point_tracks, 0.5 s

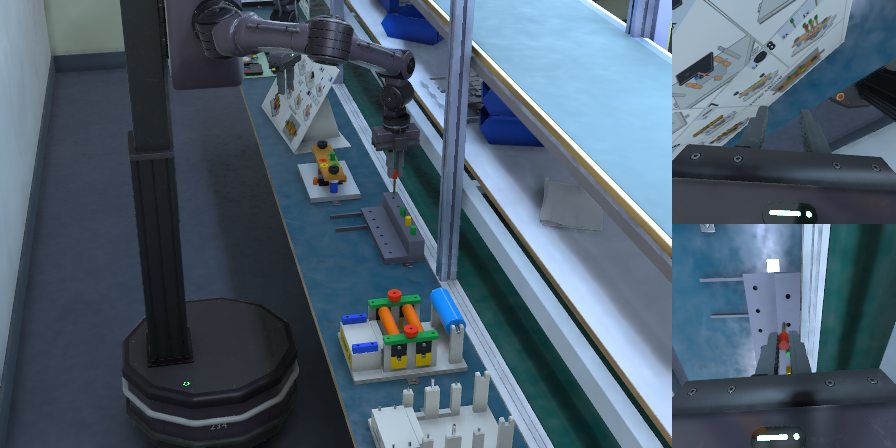R 147 -130 2516, 0 88 48, 97 -12 22, 11. L -150 -407 3008, 0 88 48, -48 42 -77, 37. Base. Camera 1238, 0 -88 -48
0: (394.9, 127.0, 2.458)
1: (387.7, 171.9, 2.512)
2: (399.7, 170.5, 2.519)
10: (284.0, 48.4, 2.950)
11: (279.7, 90.0, 2.985)
12: (289.7, 84.0, 3.030)
base: (0.000, 0.000, 0.000)

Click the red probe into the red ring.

0: (371.6, 111.0, 2.515)
1: (367.7, 155.6, 2.567)
2: (374.0, 153.8, 2.577)
10: (283.9, 48.3, 2.951)
11: (279.7, 89.9, 2.986)
12: (289.7, 83.9, 3.030)
